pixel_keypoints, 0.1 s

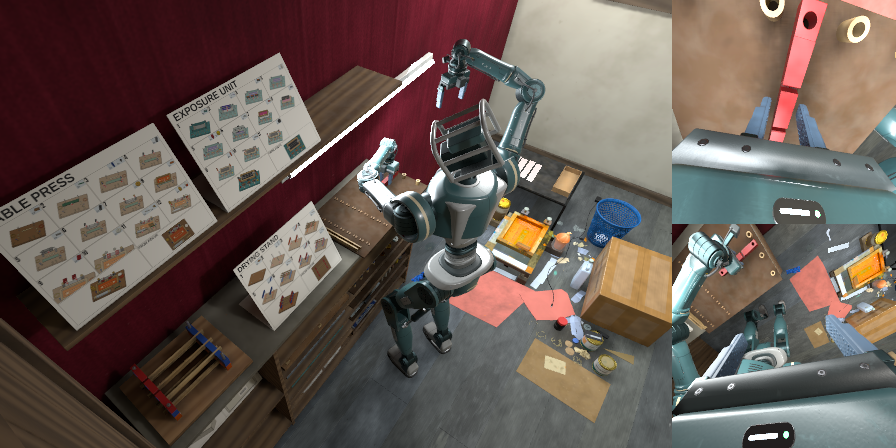R 466 -505 1707, 1 67 74, 84 -41 36, 110. L 246 -216 2069, 3 69 72, 80 42 -44, 36. Base. Camera 1430, -1 -67 -74

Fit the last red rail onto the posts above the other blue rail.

R618273500 L550407502553438503544431502 B500500500
